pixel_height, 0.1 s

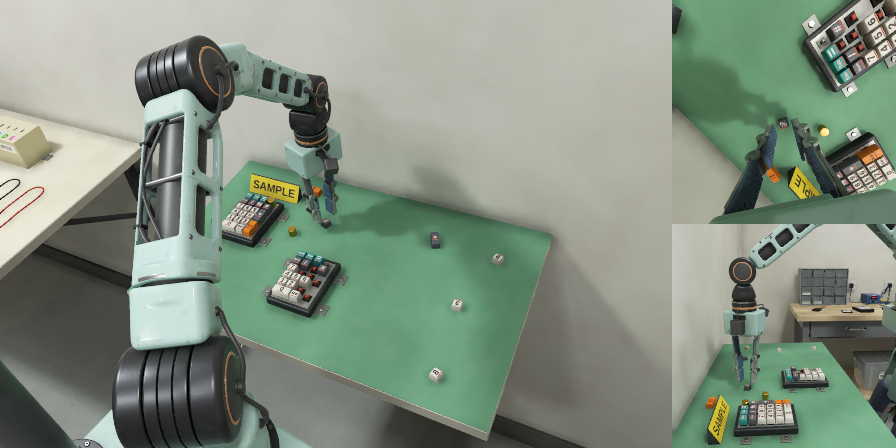R -107 800 896, 0 100 0, -75 0 -66, 29. Base. Camera 847, -7 69 73, 100 10 0

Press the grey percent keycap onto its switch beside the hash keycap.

R322209045500500500500 B500500500
